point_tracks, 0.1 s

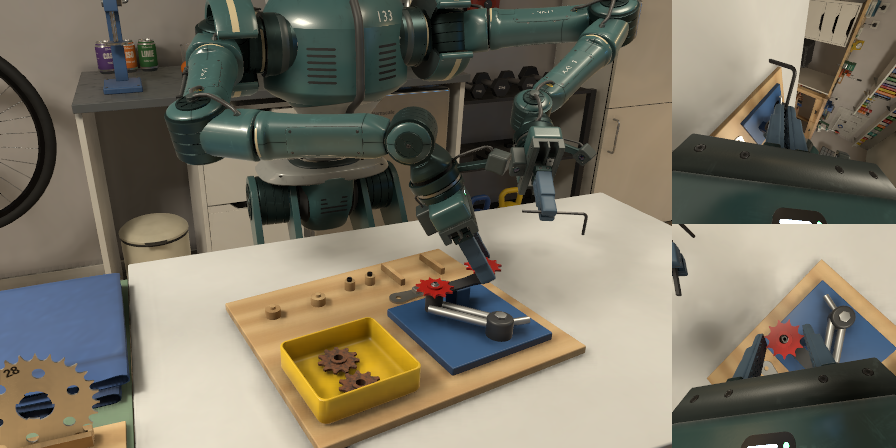R 203 54 827, 51 80 32, -10 43 -90, 50. L 312 -20 882, -8 80 -59, -5 -59 -80, 3. Base. Camera 1271, -1 -91 -41
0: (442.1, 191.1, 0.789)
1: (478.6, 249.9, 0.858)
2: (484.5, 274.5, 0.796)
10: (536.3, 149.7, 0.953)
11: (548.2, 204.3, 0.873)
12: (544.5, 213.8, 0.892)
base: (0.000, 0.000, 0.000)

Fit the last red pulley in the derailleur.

0: (442.4, 193.3, 0.790)
1: (479.2, 253.3, 0.856)
2: (484.3, 274.9, 0.801)
10: (536.3, 149.6, 0.953)
11: (548.0, 204.8, 0.874)
12: (544.7, 213.2, 0.890)
